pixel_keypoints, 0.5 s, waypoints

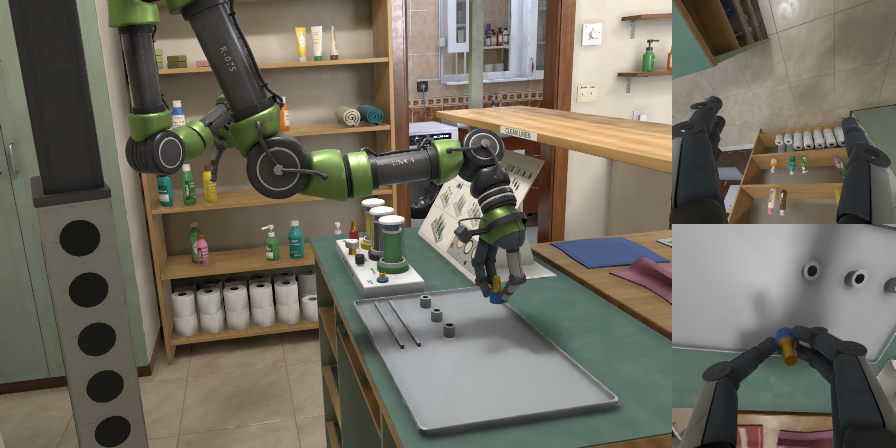R 281 115 1025, 4 95 31, -39 -27 88, 14, tips 0 -15 144, 12 17 146, -12 16 146. L -283 -141 1705, 15 90 41, -97 7 21, 126, tips 0 75 145, 12 -74 147, -12 -74 147. Base. Camera 1345, -5 -96 -26

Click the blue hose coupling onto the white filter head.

R603448590604541594598537581t500517493i500485494m500486495 L392366500 B500500500
